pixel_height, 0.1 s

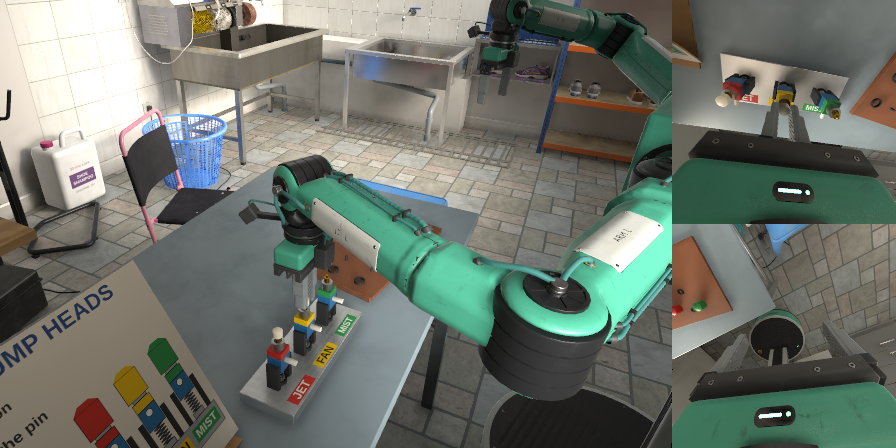R 419 325 1254, 0 100 0, 66 0 75, 110. L -35 505 628, 0 100 0, 43 0 90, 15. Camera 642, 2 50 86, 100 -3 0

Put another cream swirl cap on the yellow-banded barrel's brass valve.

R492094317500500500500 L304296136500500500511
